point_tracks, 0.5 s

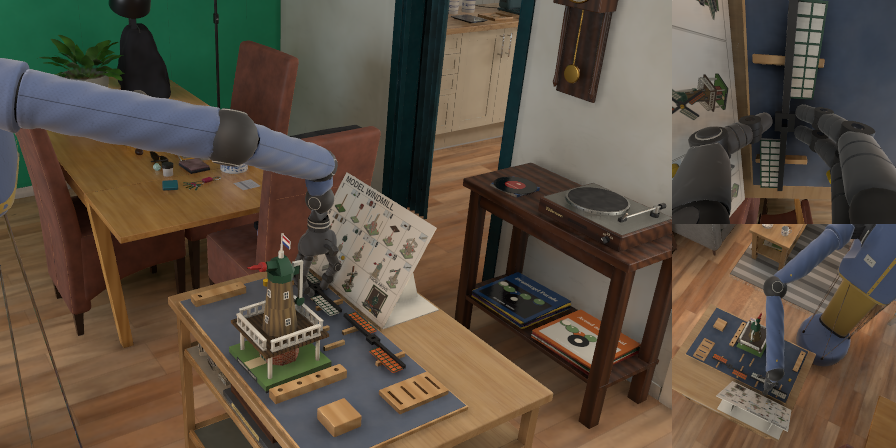R -56 171 2109, -5 90 43, -84 19 -51, 30, tips 0 -27 176, 15 25 178, -15 26 178. Base. Camera 1126, 4 -90 -44
0: (316.5, 246.1, 2.058)
1: (322.4, 282.4, 2.122)
2: (307.1, 286.6, 2.096)
3: (0.000, -0.027, 0.176)
4: (0.015, 0.025, 0.178)
5: (-0.015, 0.026, 0.178)
base: (0.000, 0.000, 0.000)

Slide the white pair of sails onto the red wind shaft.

0: (316.6, 246.1, 2.058)
1: (319.3, 283.3, 2.116)
2: (310.4, 285.7, 2.102)
3: (0.000, -0.019, 0.175)
4: (0.015, 0.017, 0.176)
5: (-0.015, 0.019, 0.177)
